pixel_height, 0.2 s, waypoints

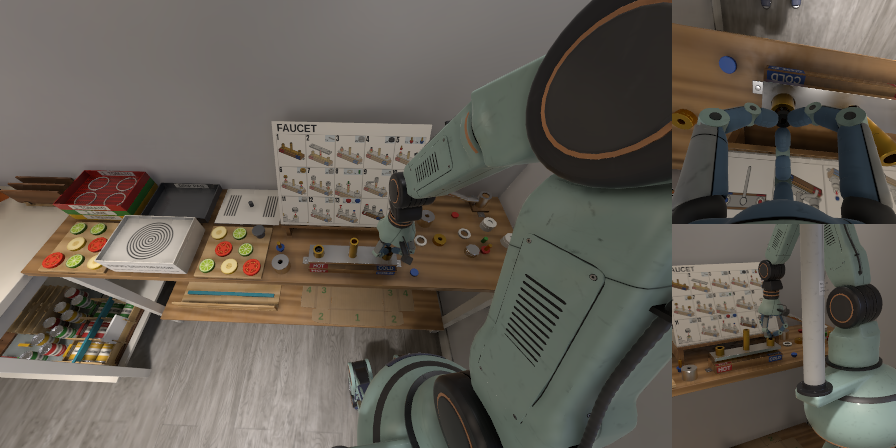R 151 597 320, 0 100 -1, -91 0 41, 14, tips 0 -16 132, 13 6 132, -13 6 132. Base. Camera 689, 0 82 57, 100 0 0

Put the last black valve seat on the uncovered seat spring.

R387249086500500500486t500502499i496497497m504499498 B500500500
